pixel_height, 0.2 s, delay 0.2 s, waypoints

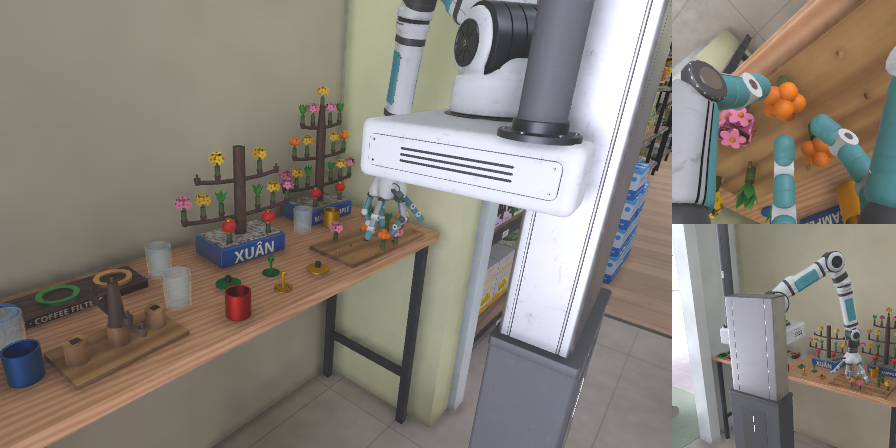R 156 423 1146, 0 100 0, -70 0 72, 43, tips 0 -30 147, 109 -35 133, 18 24 147, -17 24 146, -113 -37 129. Base. Camera 500, 2 34 94, 100 -5 0

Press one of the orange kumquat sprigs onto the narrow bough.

R383230065500500500493t500506498i503499498m496495498r503496499l502501502 B500501500
